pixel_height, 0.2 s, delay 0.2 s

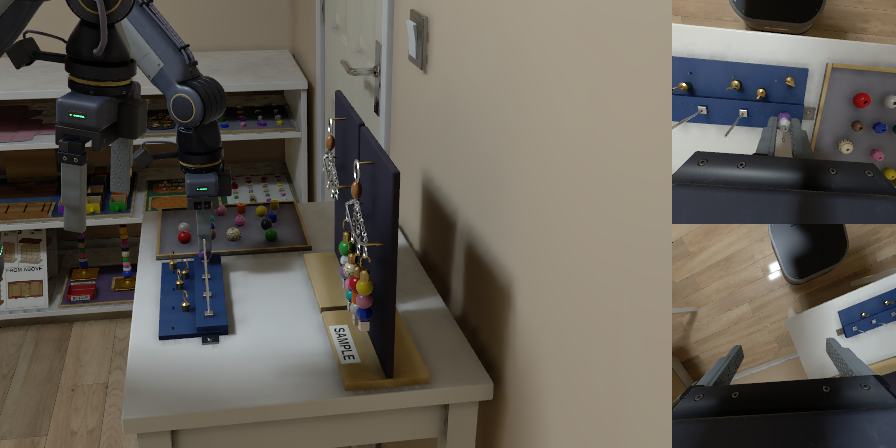R -251 326 855, -12 99 0, 14 2 99, 110. L -205 543 1244, 0 100 0, -16 0 99, 17. Base. Camera 594, 0 38 92, 100 0 0

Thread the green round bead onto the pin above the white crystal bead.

L204238053500500500510 B500500500
